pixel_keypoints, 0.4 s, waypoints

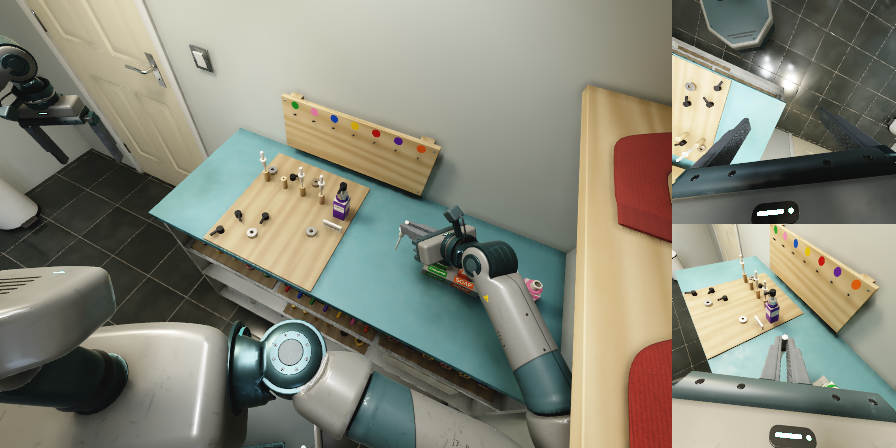R 185 9 768, -33 -23 91, 92 -30 26, 10. L -658 -180 802, -4 57 82, -99 7 -9, 128. Base. Camera 894, 4 -56 -82

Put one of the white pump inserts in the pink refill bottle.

R670565428639535451647536441 L223342501 B500500500
